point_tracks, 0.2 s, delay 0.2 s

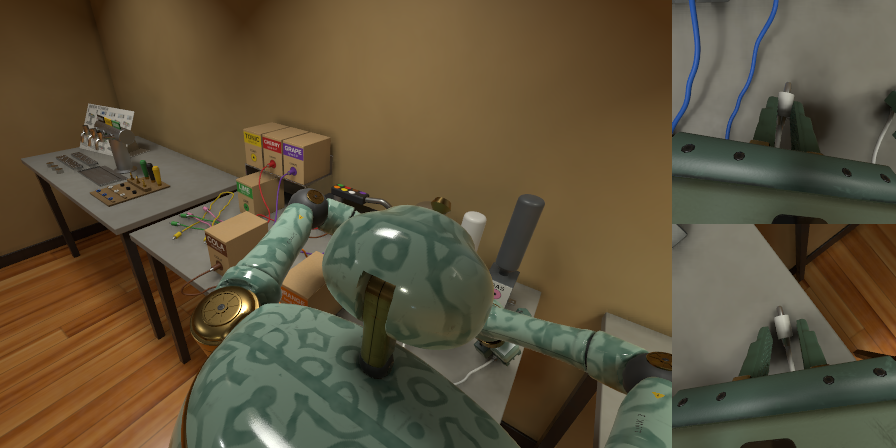R 419 334 852, 45 62 65, 47 45 -76, 30. L 268 224 934, 37 60 71, 59 44 -68, 16. Base. Camera 732, 4 -86 -51
0: (490.6, 334.0, 0.775)
1: (489.3, 345.4, 0.871)
2: (505.8, 360.0, 0.833)
10: (421.9, 282.1, 0.849)
11: (434.7, 306.2, 0.922)
12: (424.6, 298.5, 0.947)
base: (0.000, 0.000, 0.000)

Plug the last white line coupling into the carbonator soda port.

0: (491.2, 335.6, 0.780)
1: (489.6, 346.6, 0.877)
2: (506.0, 361.2, 0.839)
10: (421.9, 282.0, 0.849)
11: (432.3, 304.4, 0.928)
12: (426.8, 300.2, 0.941)
